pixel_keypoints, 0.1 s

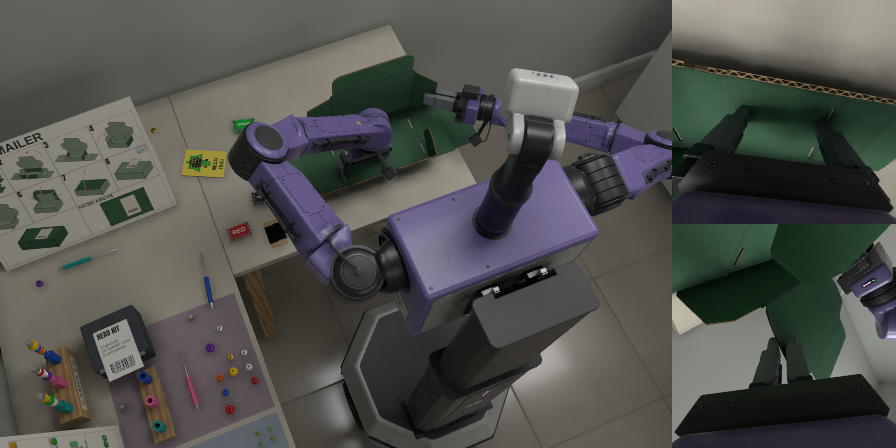R 228 -309 1666, -95 -23 19, -30 65 -70, 13. L 68 -157 1714, -7 24 97, -93 32 -15, 93. Base. Camera 2321, 0 -40 -91

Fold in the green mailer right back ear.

R637318508589305507589311512 L530382507503420506547397507
